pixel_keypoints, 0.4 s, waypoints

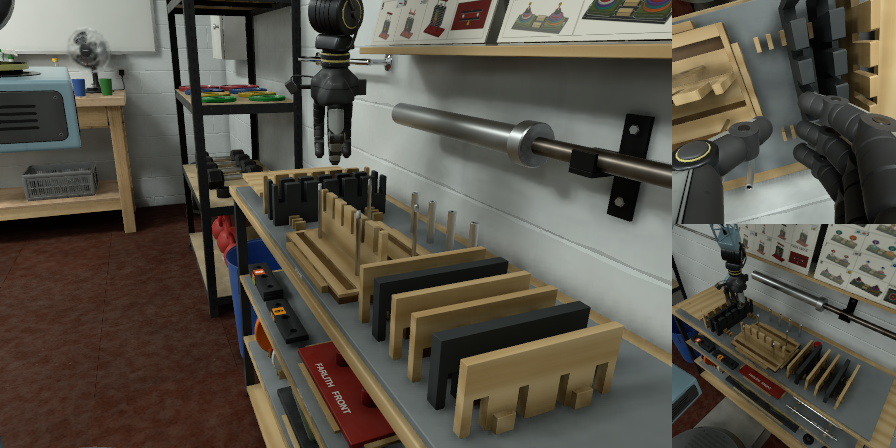R -4 -160 1075, -2 90 43, -8 -43 90, 23, tips 0 -24 176, 30 22 178, 0 22 178, -30 22 178. Camera 389, 1 -94 -33

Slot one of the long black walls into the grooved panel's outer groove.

R496316547497399549491392540t500500500i500500500m500500500r500500500
